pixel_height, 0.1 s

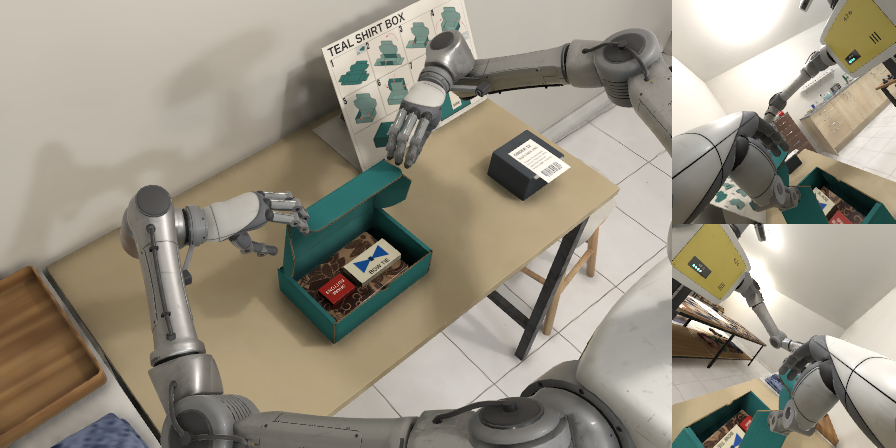R 145 906 917, -29 77 -57, -35 -64 -69, 55, tips 13 15 134, 25 87 136, 6 87 135, -11 88 131. L -77 905 723, 60 77 21, -73 64 -26, 55, tips 13 -15 134, 25 -86 136, 6 -87 135, -12 -87 131. Base. Camera 1148, 1 77 64, 100 -1 0

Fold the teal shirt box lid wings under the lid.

R407159239500500500501t500499500m500500500r500501500 L287238240500500500501t499500500i500500500m500501500r500500500
